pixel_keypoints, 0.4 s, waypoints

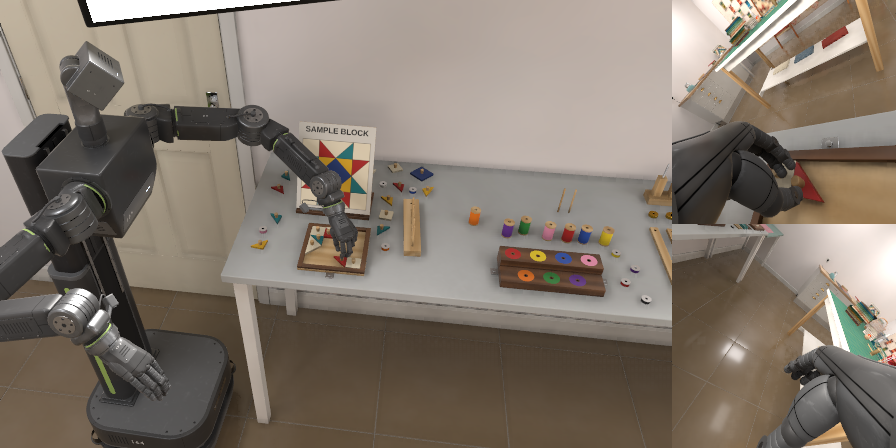R -380 309 1154, 1 76 65, 93 23 -27, 81, tips 13 -10 103, 18 89 104, 3 90 105, -11 90 102, -24 88 86. L 14 80 1683, 1 76 65, -53 -55 65, 17, tips 13 -24 104, 20 -54 106, 5 -54 106, -8 -33 55, -18 -33 49. Base. Camera 1200, -1 -76 -65

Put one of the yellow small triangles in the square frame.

R295674500288719500331742500t500500500 L468441535464485532476493534t500500500i500500500m500500500r500499500l501500501 B500500500
